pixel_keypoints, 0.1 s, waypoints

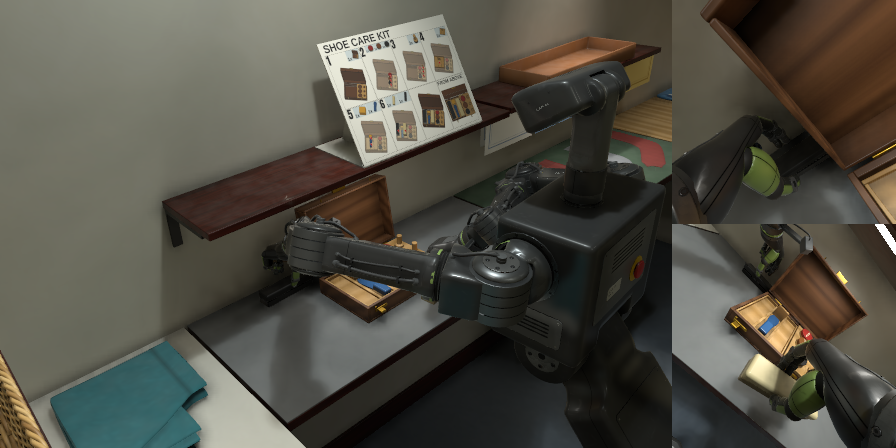R 250 131 1443, 4 81 58, -75 -36 55, 35, tips 15 21 124, 24 70 125, 6 71 125, -10 42 56, -22 41 51. L -128 131 1549, -2 82 57, 64 44 -62, 50, tips 15 -14 124, 24 -79 125, 7 -80 125, -10 -40 66, -21 -39 60. Base. Camera 913, -6 -87 -48

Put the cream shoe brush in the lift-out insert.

R605512494606576500591567490t502519495i499489498m500491497r501499501l501500500 L448518500459586498440564501t500501500i500500500m500500500r500500500l500500500 B501500500
